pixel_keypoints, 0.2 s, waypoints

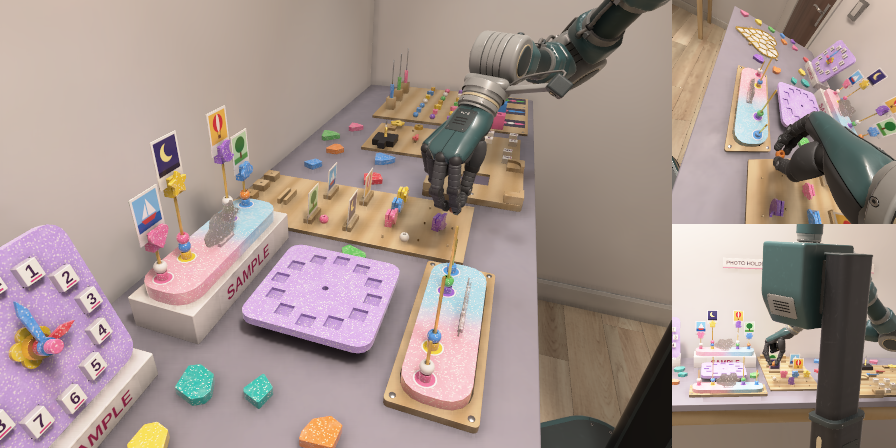R 183 -34 691, 3 88 47, -74 34 -58, 7, tips 15 36 124, 24 57 126, 6 59 125, -10 43 56, -22 42 51. Base. Camera 1255, 1 -85 -52

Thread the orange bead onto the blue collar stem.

R627358455622474457616482459t500508497i499497499m500496499r500500500l501499501
